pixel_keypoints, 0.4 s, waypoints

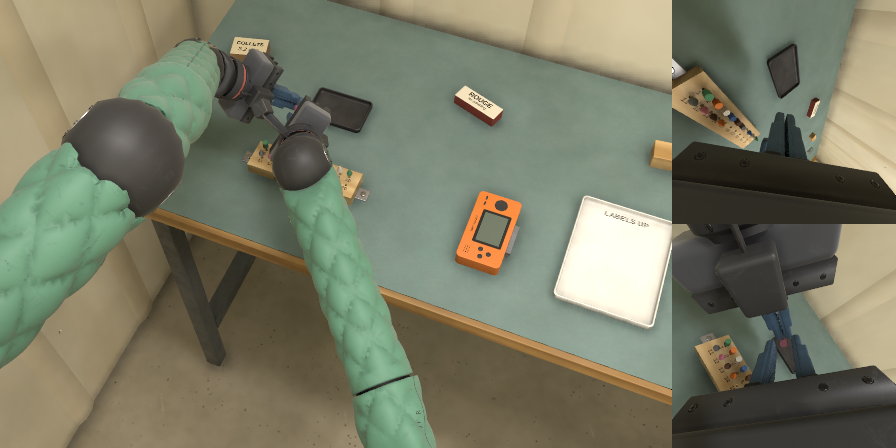R -64 -189 1396, -7 -50 86, 55 -74 -38, 22. L -75 -212 1423, 68 14 72, 55 -74 -38, 2. Camera 1206, -3 -54 -84

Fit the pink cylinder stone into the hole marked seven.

R464373502455344502468315502 L404288499460307499451325500
